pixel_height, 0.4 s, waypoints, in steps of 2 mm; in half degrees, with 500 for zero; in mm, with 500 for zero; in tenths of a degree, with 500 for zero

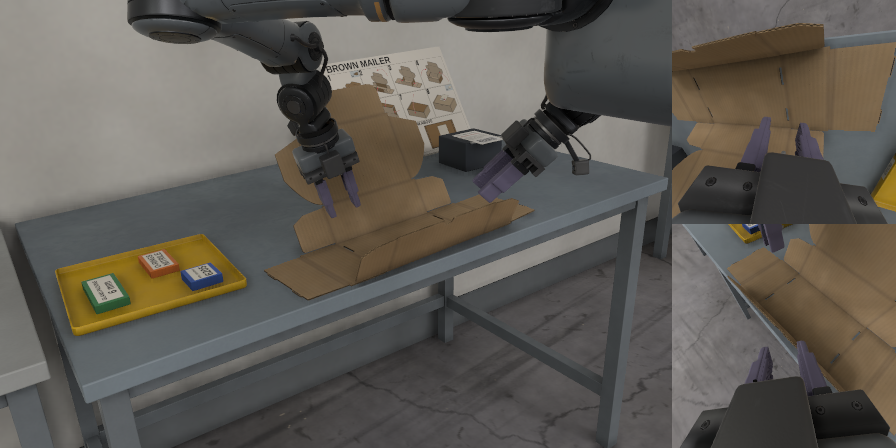R 235 356 1019, -70 70 9, -2 -14 99, 35. L -13 373 1026, 23 95 20, -92 28 -26, 35. Base. Camera 1264, -2 37 93, 100 6 0

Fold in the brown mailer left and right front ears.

R499184449515484484500 L343208446488435487500 B500500500
